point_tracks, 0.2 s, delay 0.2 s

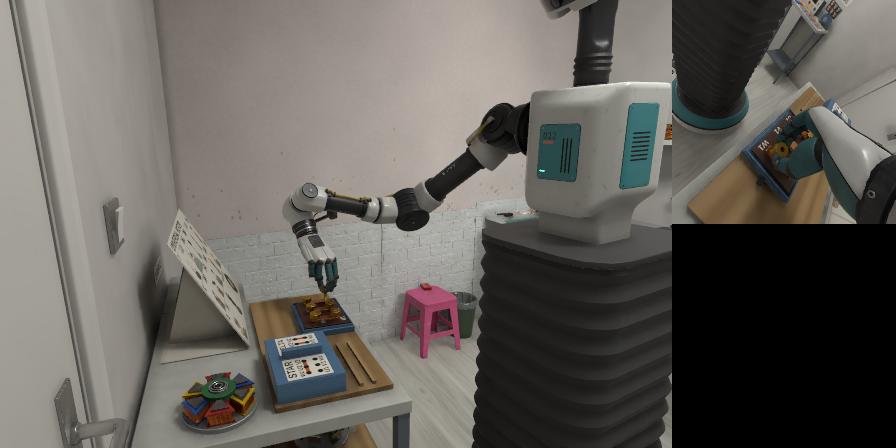R -30 163 1115, 2 97 22, 56 17 -81, 18, tips 15 30 124, 23 62 125, 6 63 126, -10 43 56, -22 42 51. Base. Camera 493, -3 -97 -23
0: (322.3, 240.9, 1.088)
1: (319.8, 282.8, 1.130)
2: (327.5, 287.0, 1.099)
3: (0.015, 0.030, 0.124)
4: (0.023, 0.062, 0.125)
5: (0.006, 0.063, 0.126)
6: (-0.010, 0.043, 0.056)
7: (-0.022, 0.042, 0.051)
base: (0.000, 0.000, 0.000)

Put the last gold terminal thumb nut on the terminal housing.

0: (323.0, 244.2, 1.089)
1: (322.0, 286.8, 1.125)
2: (326.7, 289.4, 1.107)
3: (0.014, 0.037, 0.122)
4: (0.023, 0.060, 0.125)
5: (0.006, 0.058, 0.124)
7: (-0.021, 0.041, 0.052)
